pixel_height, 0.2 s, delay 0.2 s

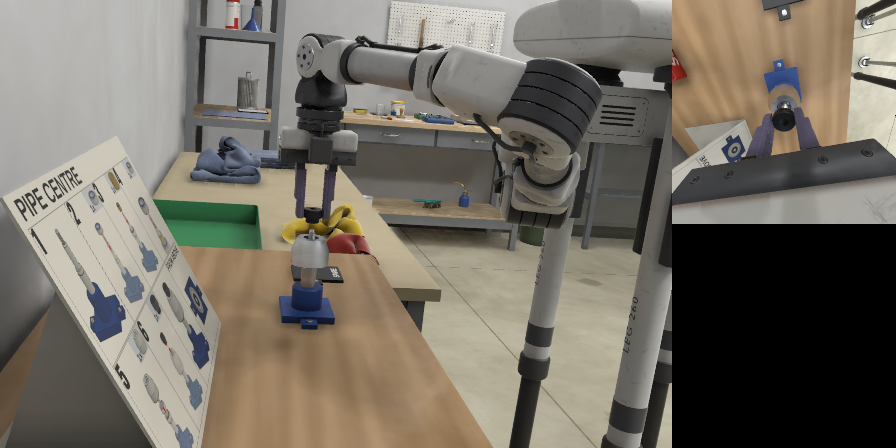R -16 221 1034, 1 100 0, 99 -1 16, 29. Base. Camera 386, 2 23 97, 100 -8 0

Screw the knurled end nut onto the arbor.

R311221147500500500471
